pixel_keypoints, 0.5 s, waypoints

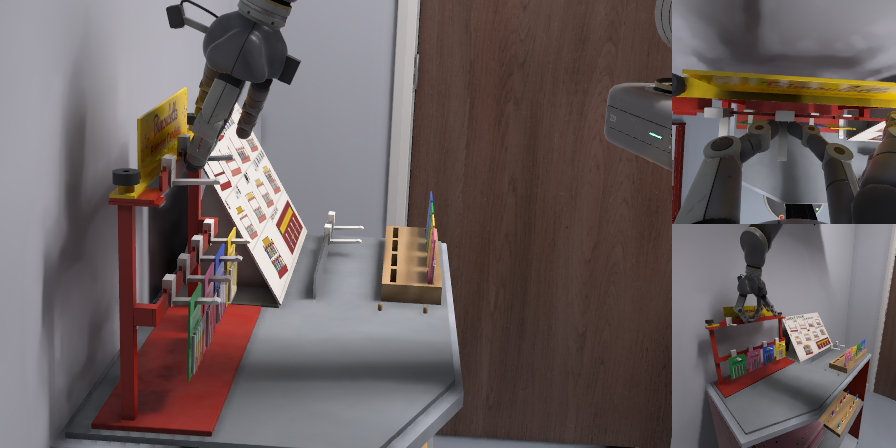R -164 -90 1270, -42 86 29, 7 -29 96, 7, tips 0 -17 176, 30 126 155, 0 13 178, -30 126 155. Base. Camera 564, 4 -96 -27

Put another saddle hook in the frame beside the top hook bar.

R405267501364401504367395499t500506498i500500500m500491496r500500500 B500500500
